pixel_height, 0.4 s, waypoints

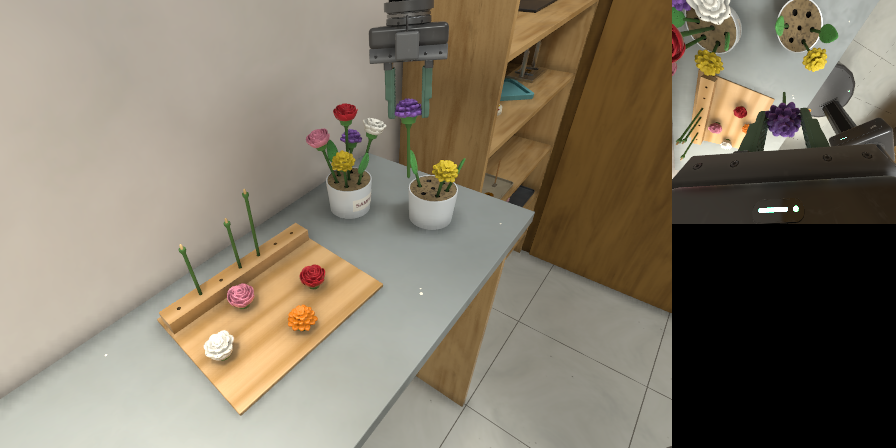R 98 269 606, 2 98 -20, 98 -6 -19, 41. Camera 541, -4 63 77, 100 6 0

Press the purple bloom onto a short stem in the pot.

R426108220493507497495
